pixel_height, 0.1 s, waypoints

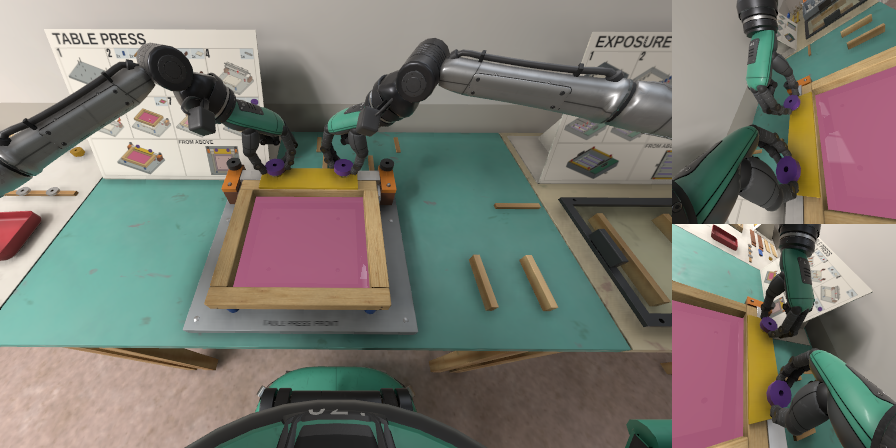R 17 340 386, 0 100 -1, -82 1 57, 30, tips 14 24 124, 24 70 125, 6 69 125, -10 41 57, -21 41 52. L -126 341 387, -1 100 0, -89 -1 -45, 31, tips 15 -24 124, 24 -70 125, 6 -69 125, -10 -41 57, -21 -41 52. Base. Head 0 46. Camera 441, 0 82 58, 100 0 0

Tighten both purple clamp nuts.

R343163102500545500485t502517496i499491498m500494498r500500500l500500500 L274164100500545500485t501483496i498510498m500509497r499499499l501501500 B500501500 E500497
